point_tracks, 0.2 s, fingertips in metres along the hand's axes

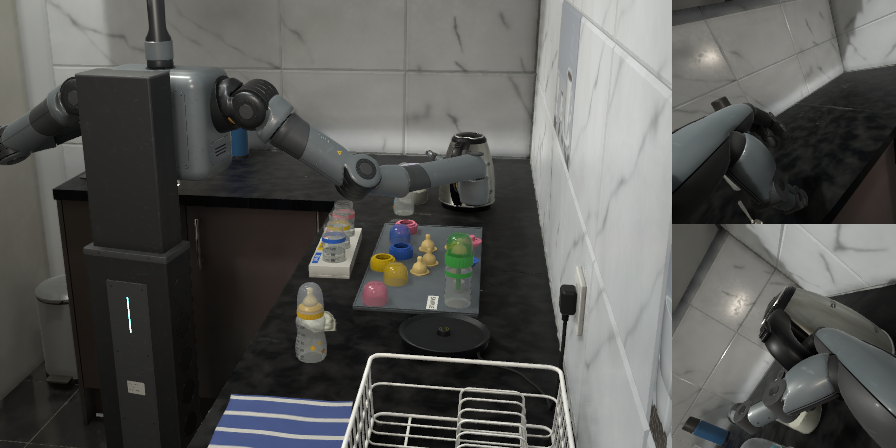R 288 -167 2327, -71 -26 65, 69 -15 70, 21, tips 51 -4 119, 23 32 106, 6 34 96, -12 33 96. L -438 -268 2485, 45 81 38, -51 58 -64, 68, tips 16 -4 123, 27 -88 125, 6 -89 125, -13 -40 67. Base. Camera 727, -1 -95 -32
0: (474.3, 172.4, 2.249)
1: (434.3, 163.6, 2.313)
2: (443.2, 162.1, 2.342)
3 thumb: (0.051, -0.004, 0.119)
4 index: (0.023, 0.032, 0.106)
5 middle: (0.006, 0.034, 0.096)
6 ring: (-0.012, 0.033, 0.096)
10: (166.1, 97.5, 2.440)
11: (178.0, 140.2, 2.457)
12: (196.5, 125.1, 2.513)
13 thumb: (0.016, -0.004, 0.123)
14 index: (0.027, -0.088, 0.125)
15 middle: (0.006, -0.089, 0.125)
16 ring: (-0.013, -0.040, 0.067)
base: (0.000, 0.000, 0.000)

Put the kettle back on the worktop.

0: (474.9, 170.3, 2.248)
1: (434.0, 163.8, 2.311)
2: (444.4, 162.8, 2.345)
3 thumb: (0.052, -0.004, 0.118)
4 index: (0.024, 0.045, 0.116)
6 ring: (-0.012, 0.033, 0.097)
10: (166.1, 97.5, 2.439)
11: (177.9, 140.2, 2.456)
12: (196.4, 125.1, 2.513)
13 thumb: (0.016, -0.004, 0.124)
14 index: (0.028, -0.089, 0.125)
16 ring: (-0.013, -0.040, 0.066)
